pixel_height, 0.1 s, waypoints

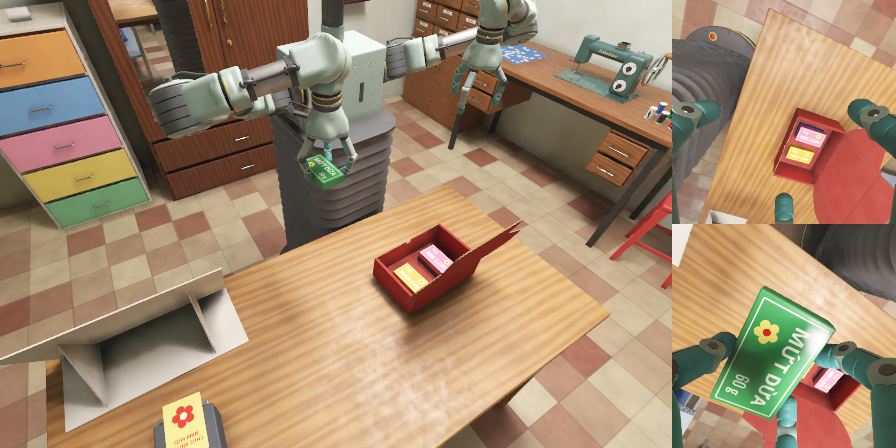R -16 489 664, 1 100 0, 84 0 55, 63, tips 0 -50 146, 28 19 146, -28 20 146. L 368 450 920, 0 100 0, 99 0 -11, 112, tips 0 64 147, 55 -32 146, -56 -32 147. Base. Camera 876, 0 71 70, 100 -1 0

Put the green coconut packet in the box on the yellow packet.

R342178357499500500485t500514498i502494500m501491499 L473105417495510501477t500488500i489507500m510506500 B500500500
